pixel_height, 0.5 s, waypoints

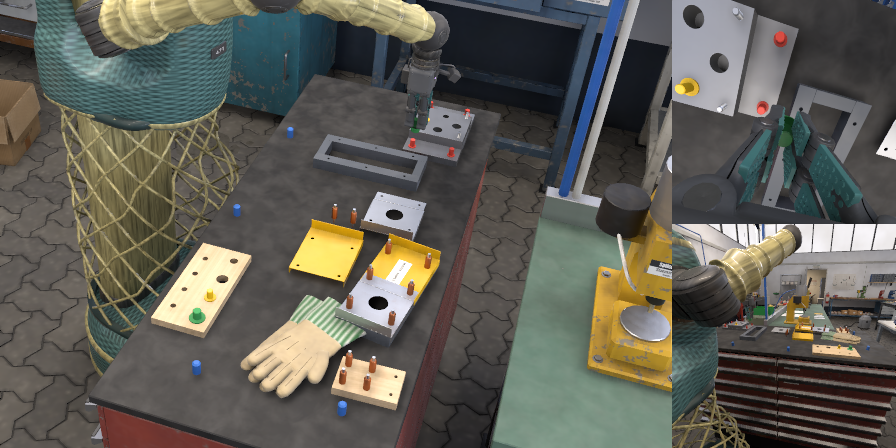R 267 1095 1792, -1 100 -1, -31 -1 -95, 12. Base. Camera 1214, 4 62 78, 100 -7 0

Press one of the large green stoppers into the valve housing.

R439111096500500499488 B500500500
